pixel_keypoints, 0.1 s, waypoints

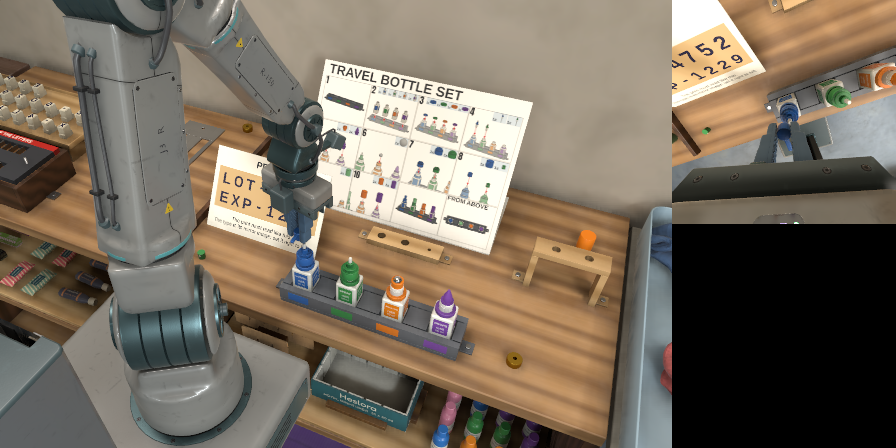R -62 12 980, 0 72 69, 77 44 -46, 17. Base. Camera 832, 0 -73 -68

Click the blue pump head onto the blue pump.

R464432501461509499474521502 B500500500
